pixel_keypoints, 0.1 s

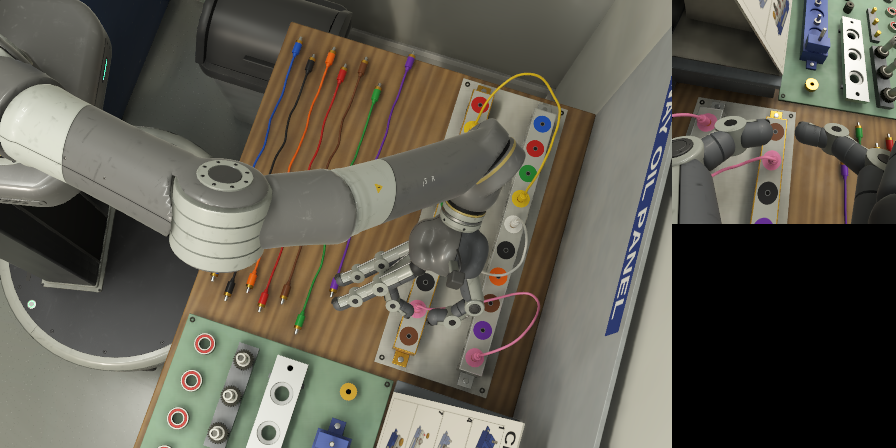R 124 139 1277, -27 82 51, -96 -27 -7, 20, tips 0 -23 158, 30 123 159, 0 20 160, -30 123 158. Base. Camera 1408, 0 -23 -97

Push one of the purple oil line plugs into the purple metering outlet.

R591546492572637503546622502t500499501i500502499m500501500r500504496 B500500500
